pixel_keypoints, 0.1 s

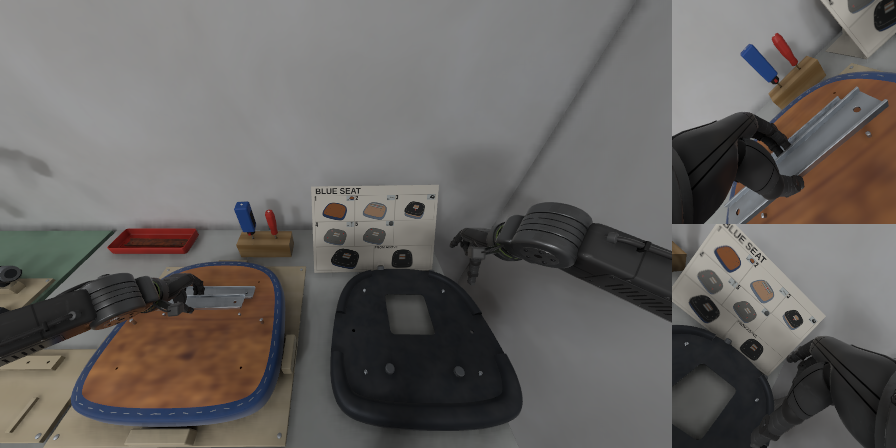R 277 82 495, 0 75 67, 0 -67 75, 61, tips 13 -10 103, 13 89 104, 5 37 62, -9 33 56, -18 33 50. L -352 190 557, 0 74 67, 0 67 -74, 31, tips 13 -17 105, 19 -60 105, 5 -60 105, -9 -36 47, -18 -35 42. Base. Head 0 42. Camera 1443, 0 -74 -67

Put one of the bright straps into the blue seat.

R648492500631574505616535495t500500500i500499501m500500500r500500500l500500501 L340582542359633547365613526t502481496i499511497m500508498r500500500l500500500 B500500500
